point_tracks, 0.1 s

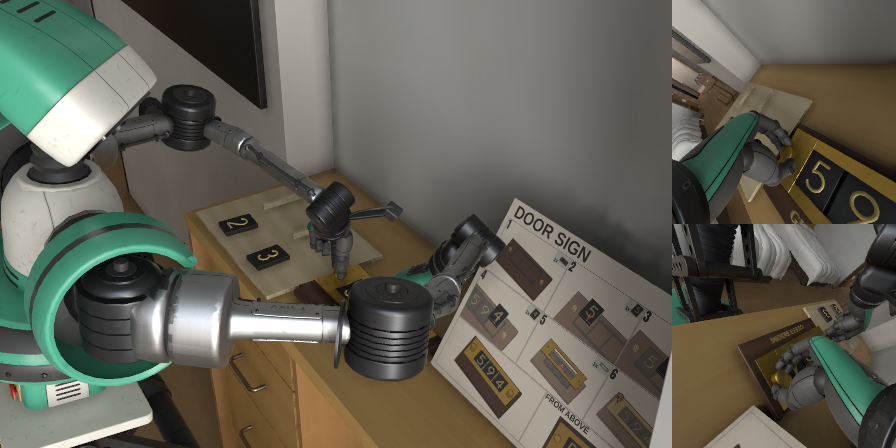R 118 173 1323, 4 85 52, -87 -23 45, 21, tips 15 28 124, 24 65 125, 6 65 125, -10 40 66, -21 39 60. L 8 80 1482, 2 85 53, 3 53 -85, 18, tips 15 -31 123, 24 -64 125, 6 -64 124, -10 -40 64, -21 -39 57. Base. Camera 1701, -4 -85 -52
0: (407.8, 268.7, 1.260)
1: (419.1, 333.1, 1.313)
2: (396.1, 325.8, 1.332)
3: (0.015, 0.028, 0.124)
4: (0.024, 0.065, 0.125)
5: (0.006, 0.065, 0.125)
6: (-0.010, 0.040, 0.066)
7: (-0.021, 0.039, 0.060)
10: (338.0, 210.6, 1.418)
11: (339.7, 272.9, 1.466)
12: (339.1, 260.8, 1.498)
13: (0.015, -0.031, 0.123)
14: (0.024, -0.064, 0.125)
15: (0.006, -0.064, 0.124)
16: (-0.010, -0.040, 0.064)
17: (-0.021, -0.039, 0.057)
base: (0.000, 0.000, 0.000)

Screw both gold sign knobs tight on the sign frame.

0: (407.3, 268.3, 1.260)
1: (417.3, 333.2, 1.312)
2: (396.8, 324.9, 1.333)
3: (0.015, 0.027, 0.124)
4: (0.024, 0.064, 0.125)
5: (0.006, 0.064, 0.125)
6: (-0.010, 0.040, 0.067)
10: (338.1, 210.1, 1.417)
11: (339.0, 270.0, 1.472)
12: (340.0, 262.7, 1.491)
13: (0.016, -0.043, 0.120)
14: (0.022, -0.058, 0.123)
15: (0.006, -0.060, 0.123)
16: (-0.010, -0.040, 0.061)
17: (-0.020, -0.040, 0.055)
